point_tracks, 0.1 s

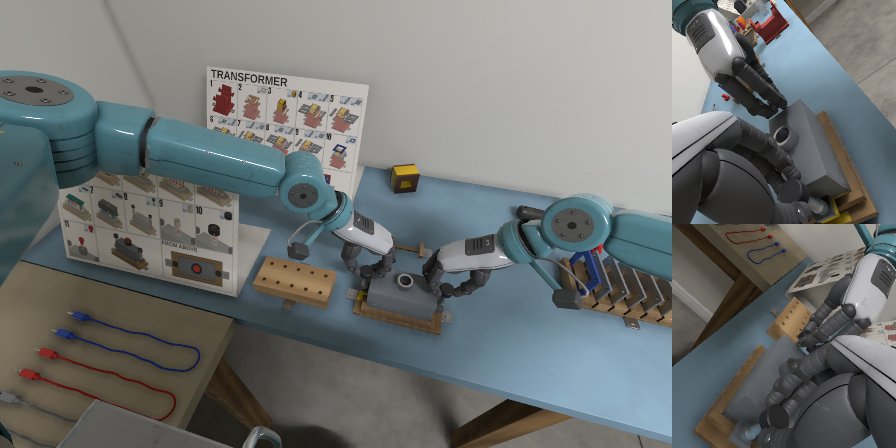R 196 114 538, 0 66 75, -96 -22 19, 17, tips 15 31 124, 25 62 125, 7 63 126. L 55 84 565, 0 67 75, -100 -2 1, 17, tips 16 -31 124, 24 -64 125, 6 -63 125. Base. Head 15 48. Camera 577, 0 -67 -74
0: (469.4, 246.2, 0.449)
1: (457.8, 290.7, 0.535)
2: (436.1, 285.1, 0.542)
3: (0.015, 0.031, 0.124)
4: (0.025, 0.062, 0.125)
5: (0.007, 0.063, 0.126)
10: (370.9, 225.7, 0.476)
11: (354.8, 268.5, 0.566)
12: (375.0, 268.9, 0.565)
13: (0.016, -0.031, 0.124)
14: (0.024, -0.064, 0.125)
15: (0.006, -0.063, 0.125)
base: (0.000, 0.000, 0.000)
head: (0.263, 0.838)

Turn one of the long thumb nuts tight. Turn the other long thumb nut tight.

0: (469.0, 246.3, 0.449)
1: (453.6, 291.1, 0.534)
2: (441.0, 285.1, 0.542)
3: (0.017, 0.047, 0.119)
4: (0.023, 0.053, 0.122)
5: (0.006, 0.054, 0.122)
10: (370.7, 226.2, 0.475)
11: (359.1, 267.8, 0.567)
12: (371.1, 270.7, 0.563)
13: (0.016, -0.047, 0.119)
14: (0.023, -0.057, 0.122)
15: (0.006, -0.055, 0.122)
